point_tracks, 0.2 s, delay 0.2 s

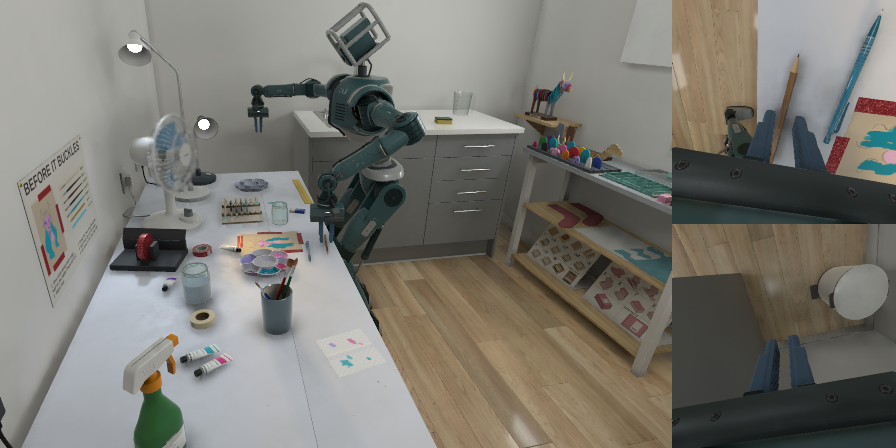R -427 -519 2387, -4 91 42, -97 6 -22, 12. L -33 50 1469, -3 91 42, -99 1 -10, 22. Base. Camera 685, 3 -91 -42
0: (256.9, 106.8, 2.336)
1: (260.6, 129.0, 2.390)
2: (254.7, 129.0, 2.383)
10: (326.0, 205.0, 1.418)
11: (319.1, 237.7, 1.467)
12: (331.3, 237.5, 1.471)
base: (0.000, 0.000, 0.000)

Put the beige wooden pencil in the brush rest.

0: (256.9, 106.9, 2.336)
1: (260.6, 129.0, 2.390)
2: (254.7, 129.0, 2.383)
10: (326.1, 210.1, 1.425)
11: (319.3, 242.6, 1.474)
12: (331.4, 242.4, 1.478)
